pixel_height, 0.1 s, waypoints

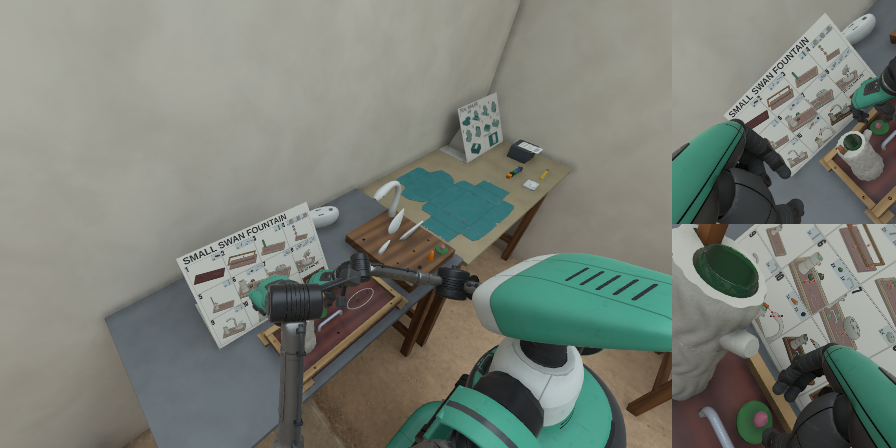R -16 851 575, -1 100 1, -95 -2 32, 33, tips 15 23 124, 24 71 126, 6 71 126, -10 40 66, -22 39 60. L -77 566 350, 0 100 1, 48 1 -88, 12, tips 15 -28 124, 15 -66 126, 7 -43 74, -10 -40 66, -21 -39 60. Base. Camera 889, 3 67 74, 100 -4 0

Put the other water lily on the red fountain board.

R338286068499499499499t500500500i500500500m500499500r500500500l501500499 L284314322500498500501t500500500i500501500m500500500r500500500l500500499 B500500500
